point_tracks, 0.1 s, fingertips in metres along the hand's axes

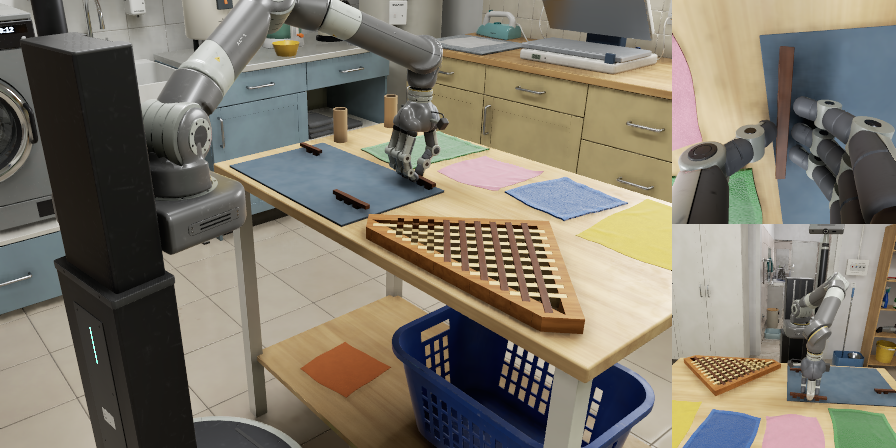R 197 -140 1670, -4 92 38, -87 16 -47, 15, tips 0 -20 176, 30 18 178, 0 18 178, -30 18 178. Base. Camera 612, -2 -91 -42
0: (416.8, 121.3, 1.624)
1: (418.1, 167.1, 1.678)
2: (407.0, 168.7, 1.662)
3 thumb: (0.000, -0.020, 0.176)
4 index: (0.030, 0.018, 0.178)
5 middle: (0.000, 0.018, 0.178)
6 ring: (-0.030, 0.018, 0.178)
base: (0.000, 0.000, 0.000)

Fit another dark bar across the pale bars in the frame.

0: (416.6, 122.6, 1.625)
1: (417.2, 168.3, 1.678)
2: (407.8, 169.7, 1.664)
3 thumb: (0.000, -0.016, 0.176)
4 index: (0.030, 0.014, 0.178)
5 middle: (0.000, 0.013, 0.178)
6 ring: (-0.030, 0.013, 0.178)
